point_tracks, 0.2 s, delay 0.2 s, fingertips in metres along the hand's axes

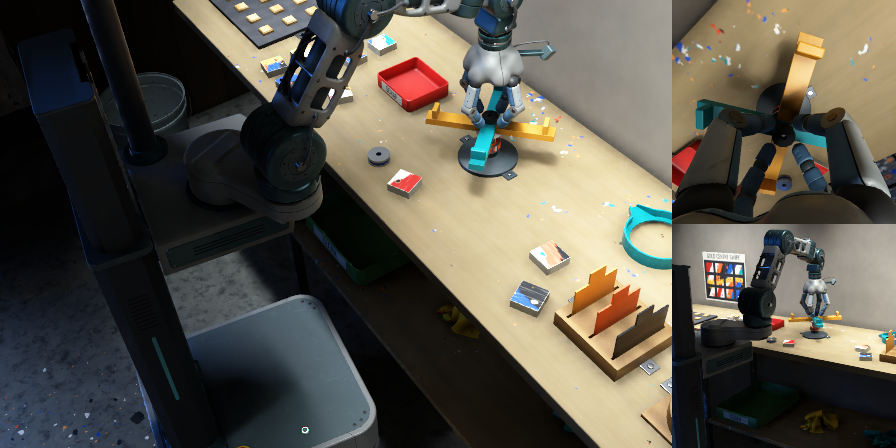R 297 -214 1612, 9 70 71, -75 51 -41, 40, tips 0 -29 157, 29 0 157, 0 30 157, -29 0 157. Base. Camera 1961, -9 -70 -71
0: (492.4, 59.6, 1.527)
1: (499.9, 104.7, 1.624)
2: (479.0, 119.0, 1.600)
3 thumb: (0.000, -0.029, 0.157)
4 index: (0.029, 0.000, 0.157)
5 middle: (0.000, 0.030, 0.157)
6 ring: (-0.029, 0.000, 0.157)
base: (0.000, 0.000, 0.000)

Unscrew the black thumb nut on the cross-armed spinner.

0: (492.7, 59.4, 1.527)
1: (496.9, 106.2, 1.622)
2: (482.6, 116.9, 1.603)
3 thumb: (0.000, -0.018, 0.157)
4 index: (0.017, 0.000, 0.157)
5 middle: (0.000, 0.019, 0.157)
6 ring: (-0.018, 0.000, 0.157)
